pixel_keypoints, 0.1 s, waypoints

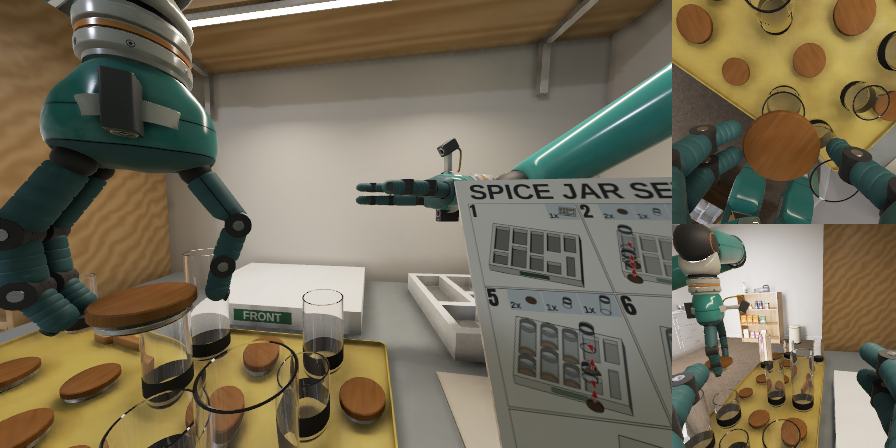R 62 -49 338, -99 0 -14, -14 -7 99, 120, tips 0 -69 145, 12 68 146, -12 67 147. L -135 48 163, -1 100 7, 90 -2 43, 67, tips 0 43 145, 12 -42 147, -12 -41 147. Base. Camera 236, 0 -100 -8

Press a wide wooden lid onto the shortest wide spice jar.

R612453498557444500527455500t500500500i500500500m500500500 L307345493368590470251610523t500488500i500512500m500512500 B500500500
